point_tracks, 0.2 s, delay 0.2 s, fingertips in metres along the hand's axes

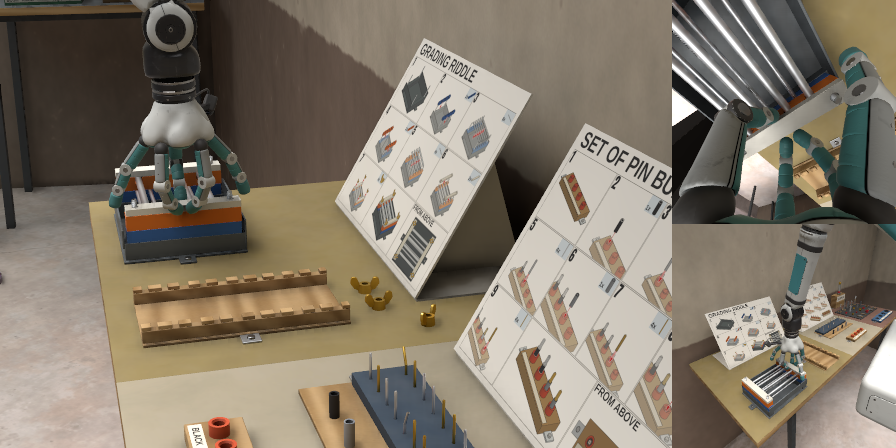R -218 -33 1595, 3 94 34, 24 33 -91, 28, tips 0 -23 145, 92 -30 143, 10 19 145, -10 19 145, -93 -30 143. Base. Camera 578, -1 -94 -33
0: (175.3, 118.2, 1.554)
1: (179.9, 194.8, 1.617)
2: (183.9, 205.3, 1.573)
3 thumb: (0.000, -0.023, 0.145)
4 index: (0.092, -0.030, 0.143)
5 middle: (0.010, 0.019, 0.145)
6 ring: (-0.010, 0.019, 0.145)
7 little: (-0.093, -0.030, 0.143)
base: (0.000, 0.000, 0.000)

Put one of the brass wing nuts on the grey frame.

0: (173.0, 78.9, 1.535)
1: (177.5, 157.5, 1.601)
2: (181.9, 168.0, 1.552)
3 thumb: (0.000, -0.024, 0.146)
4 index: (0.111, -0.036, 0.130)
5 middle: (0.014, 0.020, 0.146)
6 ring: (-0.014, 0.020, 0.146)
7 little: (-0.112, -0.036, 0.130)
